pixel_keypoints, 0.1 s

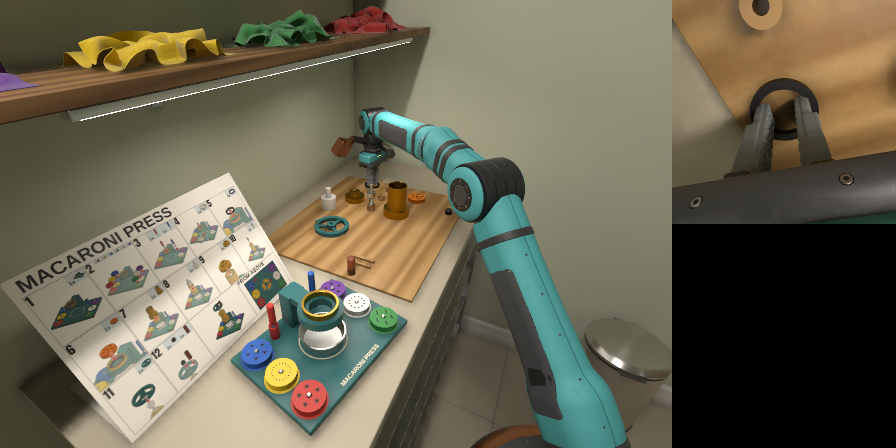R 134 -154 1262, 4 85 52, -64 42 -65, 20. Camera 559, -4 -85 -52

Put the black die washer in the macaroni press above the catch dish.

R536387498539431501531437495
